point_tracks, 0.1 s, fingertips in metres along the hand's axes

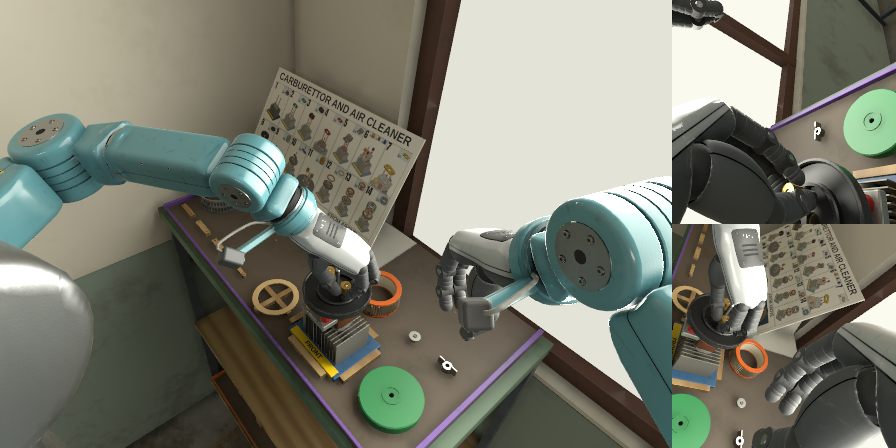R 133 94 448, -4 77 64, -16 -64 75, 22, tips 15 28 125, 24 65 125, 7 66 126. L 12 89 604, 7 61 79, -96 -16 21, 6, tips 21 -37 123, 23 -57 124, 6 -59 124. Base. Camera 620, 4 -77 -64
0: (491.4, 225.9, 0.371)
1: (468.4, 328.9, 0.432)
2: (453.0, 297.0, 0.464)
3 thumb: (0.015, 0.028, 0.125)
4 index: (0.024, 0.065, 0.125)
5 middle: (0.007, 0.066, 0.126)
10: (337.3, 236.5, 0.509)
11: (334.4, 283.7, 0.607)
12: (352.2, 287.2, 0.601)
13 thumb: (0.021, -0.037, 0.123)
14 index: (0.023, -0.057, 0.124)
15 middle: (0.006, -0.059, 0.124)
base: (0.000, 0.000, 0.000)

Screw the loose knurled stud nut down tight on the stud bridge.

0: (491.9, 225.6, 0.371)
1: (468.9, 328.7, 0.432)
2: (453.3, 296.5, 0.464)
10: (338.2, 235.8, 0.511)
11: (337.8, 283.2, 0.608)
12: (351.4, 285.9, 0.604)
13 thumb: (0.016, -0.043, 0.121)
14 index: (0.023, -0.056, 0.123)
15 middle: (0.006, -0.057, 0.123)
